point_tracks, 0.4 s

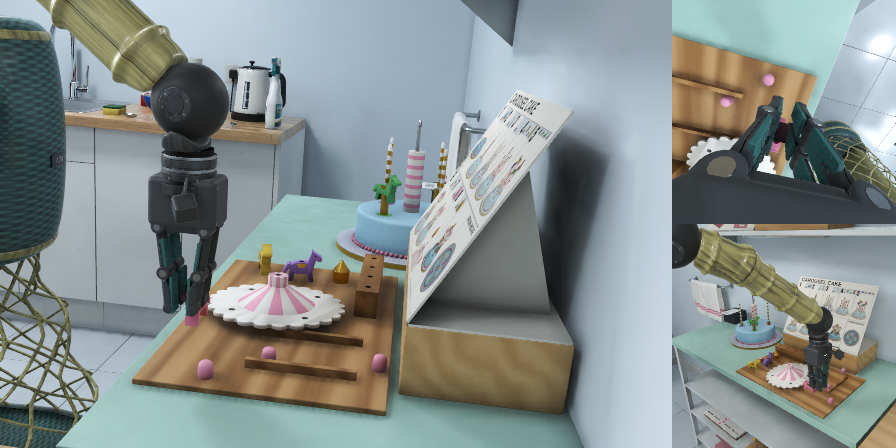R -181 85 834, -7 96 25, -99 -11 12, 15. Base. Camera 1244, 8 -96 -25
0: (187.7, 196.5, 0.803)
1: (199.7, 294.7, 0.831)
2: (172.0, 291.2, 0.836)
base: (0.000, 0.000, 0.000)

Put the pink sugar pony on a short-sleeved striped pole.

0: (192.0, 191.6, 0.806)
1: (198.0, 288.5, 0.836)
2: (182.1, 286.6, 0.838)
